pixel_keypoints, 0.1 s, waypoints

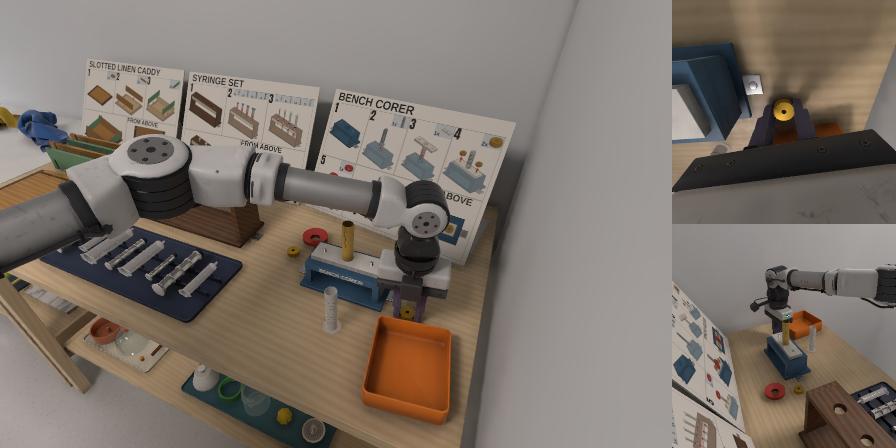R 128 157 643, 2 80 60, 96 15 -23, 26. Base. Camera 529, -1 -80 -60

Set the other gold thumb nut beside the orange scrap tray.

R576557502553625504586635500 B500500500
